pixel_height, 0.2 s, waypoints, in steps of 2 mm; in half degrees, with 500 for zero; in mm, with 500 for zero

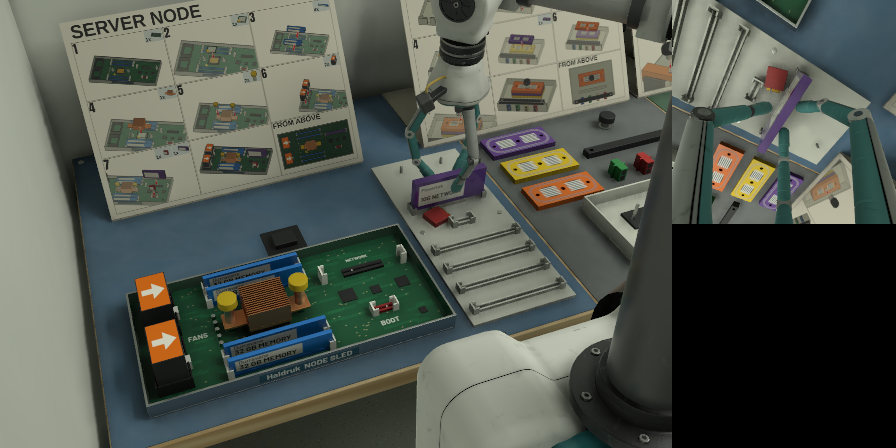R 156 678 869, 0 100 0, -34 0 94, 36, tips 0 -24 199, 21 12 200, -21 12 199. Camera 1575, -1 66 75, 100 2 0

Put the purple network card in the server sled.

R447175449500500500479t500511500i489494500m510494500
